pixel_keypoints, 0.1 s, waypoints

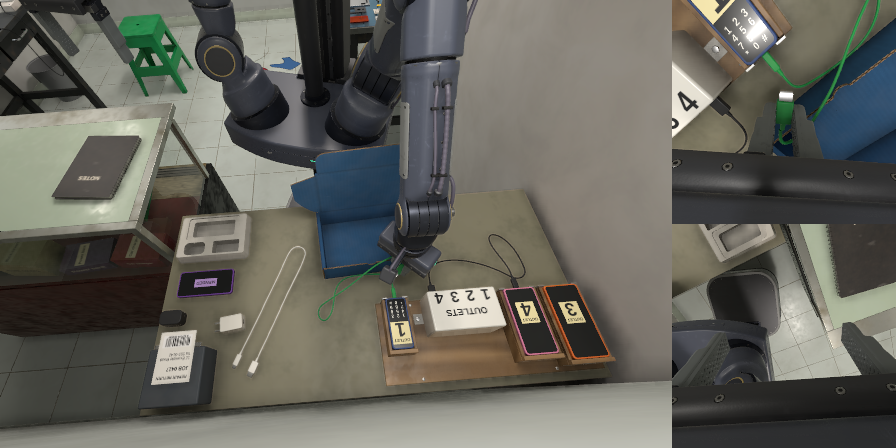R -437 -317 547, 4 50 87, -97 -20 15, 110. L 143 95 661, 3 50 87, -76 -55 34, 15. Base. Camera 742, -4 -50 -87

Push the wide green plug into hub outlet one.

R203130500292246500233235500 L601524499583558494592564503 B500500500
